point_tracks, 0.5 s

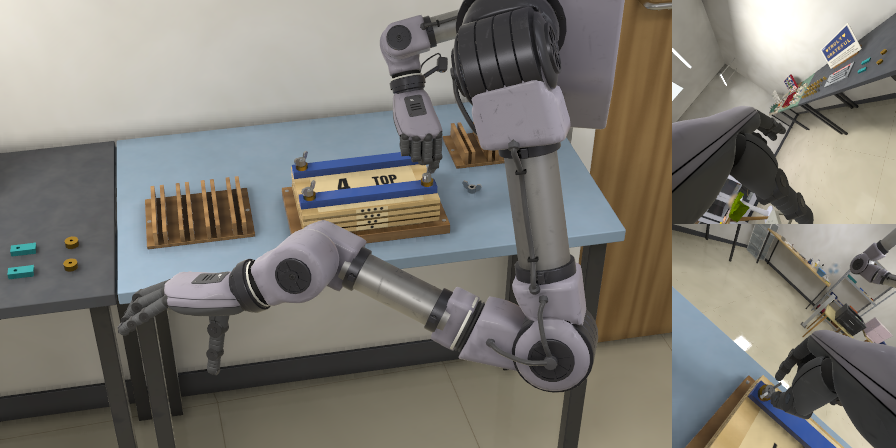R 166 -113 2056, 2 81 59, 29 56 -78, 6, tips 15 31 125, 22 61 126, 5 44 74, -11 40 66, -27 38 59. L -207 152 1421, -41 81 41, 86 49 -11, 96, tips 15 12 123, 26 -105 124, 5 -106 125, -16 -106 122, -40 -102 103. Base. Camera 1264, -3 -81 -59
0: (426.2, 105.8, 1.985)
1: (421.9, 158.4, 2.066)
2: (427.0, 165.7, 2.045)
3: (0.015, 0.031, 0.125)
4: (0.022, 0.061, 0.126)
5: (0.005, 0.044, 0.074)
6: (-0.011, 0.040, 0.066)
7: (-0.027, 0.038, 0.059)
10: (208.4, 267.1, 1.372)
11: (212.5, 364.3, 1.415)
12: (136.1, 318.6, 1.427)
13: (0.015, 0.012, 0.123)
14: (0.026, -0.105, 0.124)
15: (0.005, -0.106, 0.125)
16: (-0.016, -0.106, 0.122)
17: (-0.040, -0.102, 0.103)
base: (0.000, 0.000, 0.000)

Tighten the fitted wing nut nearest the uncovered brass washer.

0: (425.1, 115.7, 1.996)
1: (422.6, 167.5, 2.077)
2: (426.2, 175.0, 2.056)
3: (0.015, 0.031, 0.124)
4: (0.021, 0.062, 0.125)
10: (208.5, 267.1, 1.372)
11: (212.6, 364.3, 1.415)
12: (136.2, 318.7, 1.427)
